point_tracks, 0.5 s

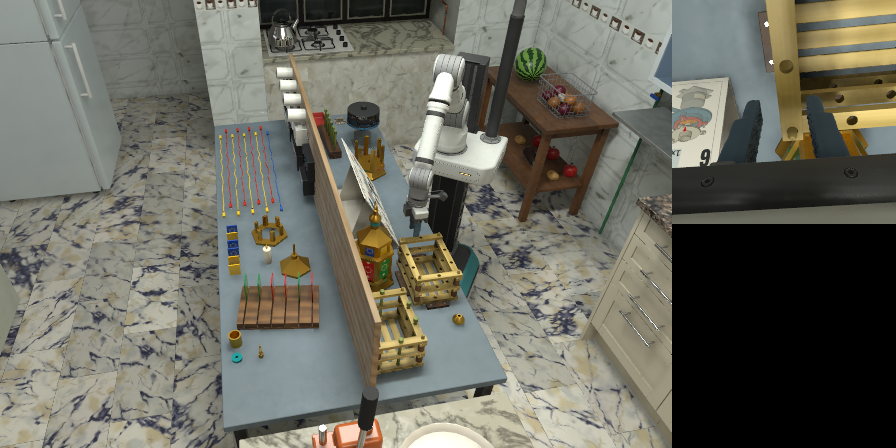R 281 20 1859, 1 77 64, 18 63 -76, 36. Base. Camera 1369, 0 -77 -64
0: (416.6, 202.1, 1.782)
1: (411.1, 223.7, 1.880)
2: (415.7, 233.7, 1.838)
base: (0.000, 0.000, 0.000)

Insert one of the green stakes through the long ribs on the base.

0: (402.7, 173.3, 1.834)
1: (400.1, 196.0, 1.931)
2: (401.1, 204.7, 1.890)
